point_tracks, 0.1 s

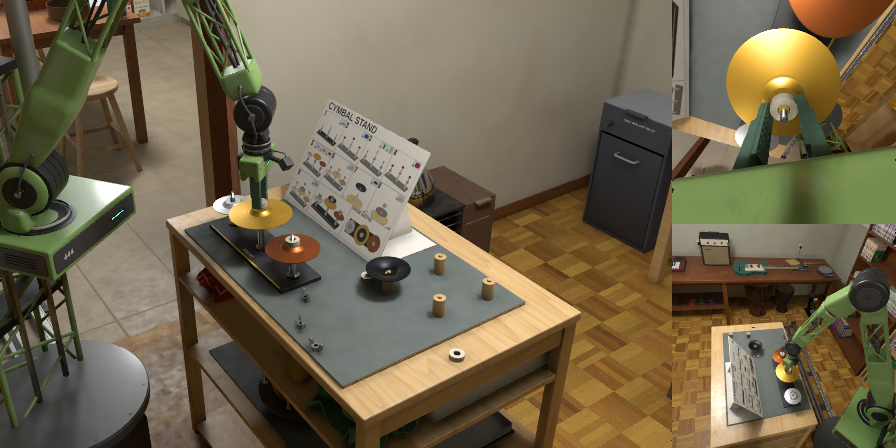R -180 -46 1872, 0 87 50, -27 48 -83, 31. Base. Camera 1805, 0 -87 -50
0: (256.8, 157.9, 1.811)
1: (262.8, 198.9, 1.893)
2: (255.3, 208.8, 1.850)
base: (0.000, 0.000, 0.000)

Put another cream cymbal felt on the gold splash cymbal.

0: (256.9, 160.3, 1.814)
1: (262.3, 201.9, 1.892)
2: (256.0, 210.2, 1.857)
